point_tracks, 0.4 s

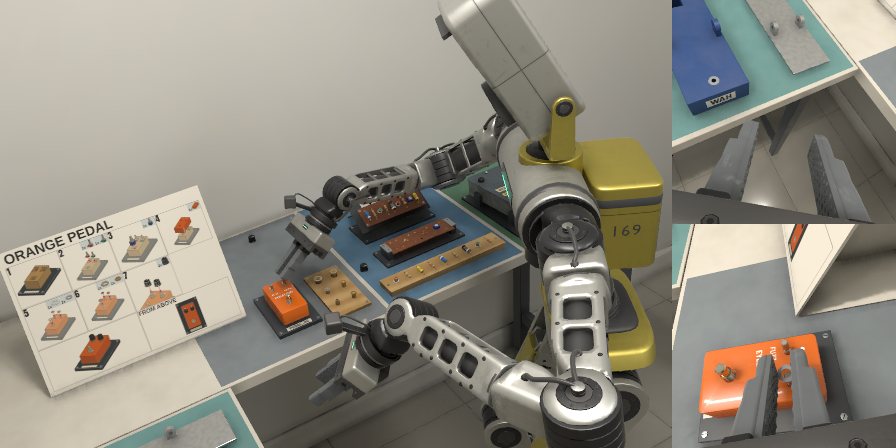R -112 103 1560, -59 81 5, -49 -40 77, 12. L -22 256 1146, -62 57 53, 19 -55 81, 39. Base. Camera 982, -14 -84 -53
0: (315.4, 225.7, 1.554)
1: (285.9, 274.3, 1.547)
2: (279.4, 267.6, 1.572)
10: (370.3, 349.1, 1.082)
11: (324.6, 372.1, 1.170)
12: (316.8, 399.6, 1.122)
base: (0.000, 0.000, 0.000)

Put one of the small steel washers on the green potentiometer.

0: (316.1, 229.4, 1.559)
1: (286.3, 277.5, 1.553)
2: (280.6, 271.5, 1.575)
